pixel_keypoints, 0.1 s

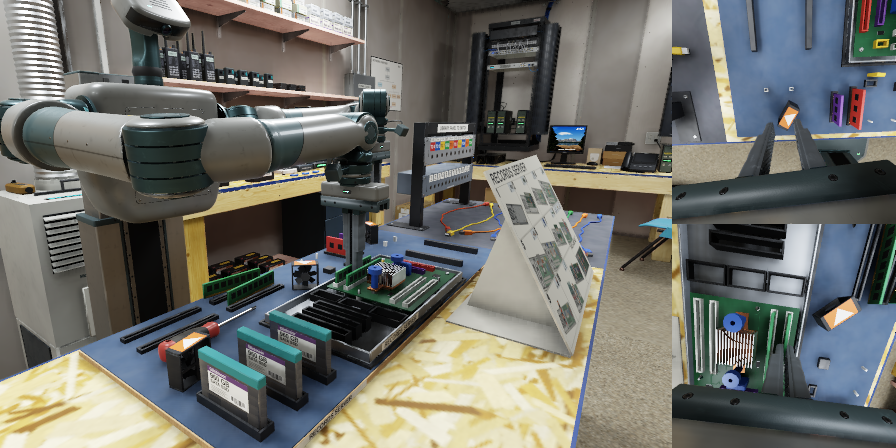R 36 82 794, 1 97 24, -81 -14 57, 4. L 96 -56 1074, 0 97 24, -50 21 -84, 32. Camera 325, 0 -97 -24

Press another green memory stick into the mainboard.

R517482504521570506513568502 L536401499531470500539466500
